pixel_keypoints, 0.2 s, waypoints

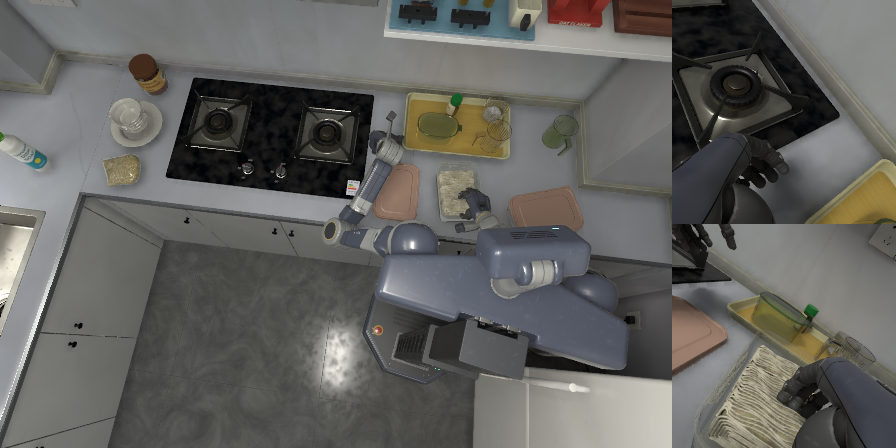R 445 -63 1418, -11 6 99, 0 -100 6, 47, tips 16 16 124, 21 79 126, 4 78 126, -13 77 121, -27 75 109. L 195 -311 1427, 59 -26 76, 80 25 -54, 62, tips 15 -8 125, 21 -85 125, 4 -85 126, -13 -86 122, -27 -88 109. Base. Camera 1422, -3 -30 -95

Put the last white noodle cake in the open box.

R639468508624484508623463507t500505499i500496499m500498500r500499500l500500500 L536373500565370498543365502t500500500i500501500m500499500r500500500l500500500 B500500500
